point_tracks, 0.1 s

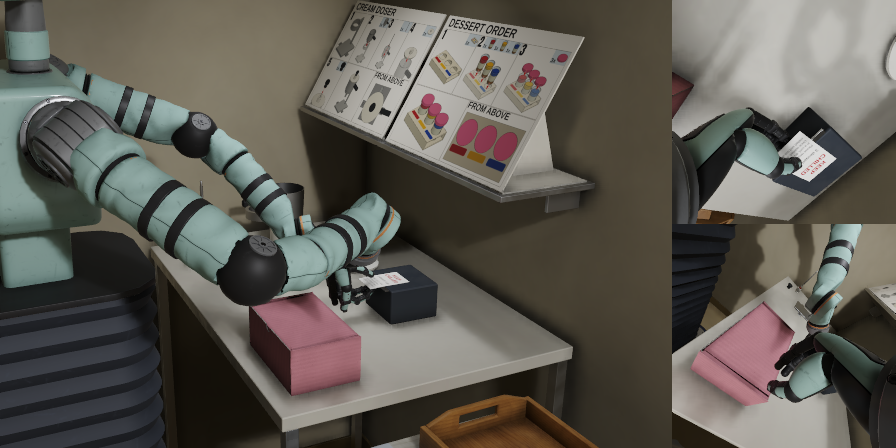R 8 135 1461, -1 95 32, -35 -31 89, 16, tips 12 25 104, 18 54 105, 3 54 105. L 66 120 1754, 90 4 44, 17 -95 -25, 18, tips 13 -23 104, 18 -52 106, 3 -55 105. Base. Camera 765, 1 -94 -33
0: (340.5, 235.8, 1.422)
1: (343.4, 305.3, 1.445)
2: (336.0, 297.2, 1.477)
3: (0.012, 0.025, 0.104)
4: (0.018, 0.054, 0.105)
5: (0.003, 0.054, 0.105)
10: (314.4, 280.4, 1.702)
11: (368.5, 272.5, 1.750)
12: (365.3, 289.6, 1.759)
13: (0.013, -0.023, 0.104)
14: (0.018, -0.052, 0.106)
15: (0.003, -0.055, 0.105)
base: (0.000, 0.000, 0.000)

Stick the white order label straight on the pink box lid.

0: (340.3, 235.7, 1.422)
1: (343.2, 305.2, 1.445)
2: (335.9, 297.1, 1.477)
4: (0.018, 0.053, 0.106)
5: (0.004, 0.054, 0.105)
10: (315.3, 280.5, 1.703)
11: (369.1, 274.5, 1.752)
12: (366.7, 287.7, 1.759)
13: (0.013, -0.027, 0.104)
14: (0.018, -0.046, 0.106)
15: (0.003, -0.050, 0.105)
